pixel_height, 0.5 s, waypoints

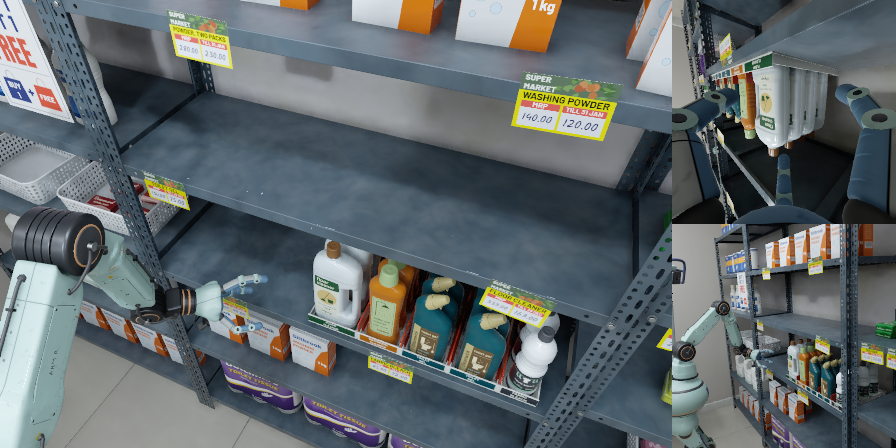R -199 957 737, 90 33 30, -12 -47 87, 121, tips 0 -63 144, 61 35 147, -61 35 147. Base. Camera 1071, 0 69 72, 100 0 0

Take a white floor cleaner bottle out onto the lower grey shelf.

R265307124487467479501t500501500i500500500m500500500 B500500500
